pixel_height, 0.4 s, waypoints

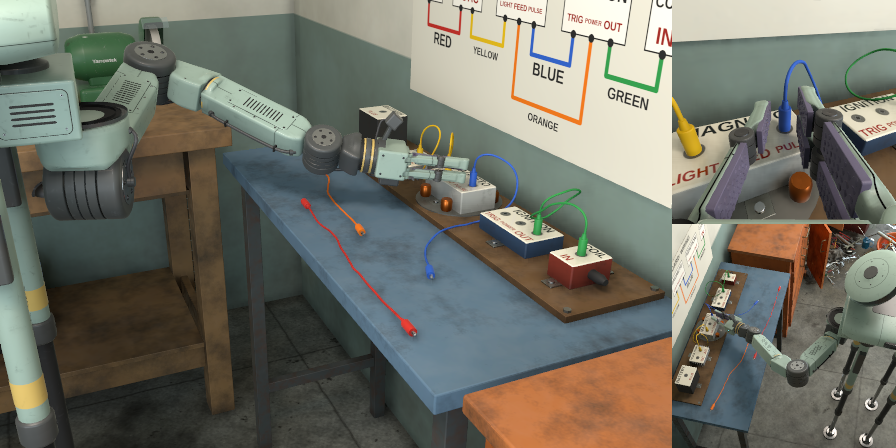R 215 449 1266, 99 14 0, 0 -1 -100, 23. Base. Camera 542, 0 41 91, 100 1 0

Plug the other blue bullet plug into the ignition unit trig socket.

R429157114463458490500 B500500500
